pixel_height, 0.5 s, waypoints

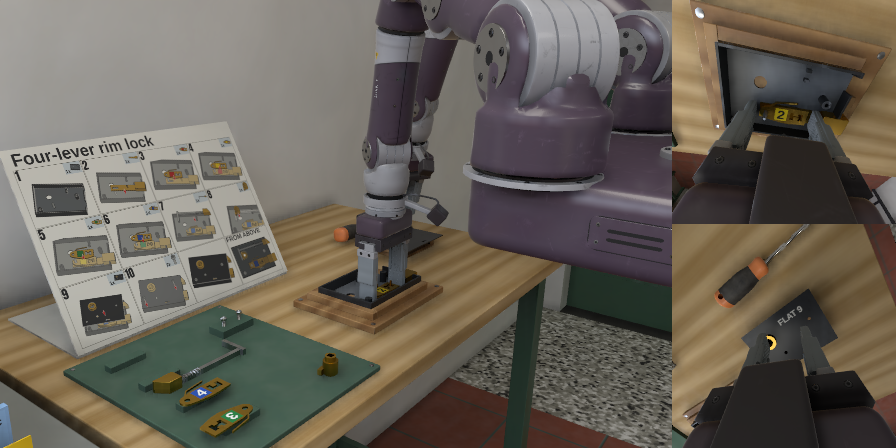R 133 349 1281, -10 97 21, 89 0 46, 46. L 83 400 990, 0 100 0, 61 -1 79, 75. Base. Camera 424, 0 29 96, 100 -1 0

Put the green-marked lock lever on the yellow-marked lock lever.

R397207075500500500500 L381265057502497500496 B500500500
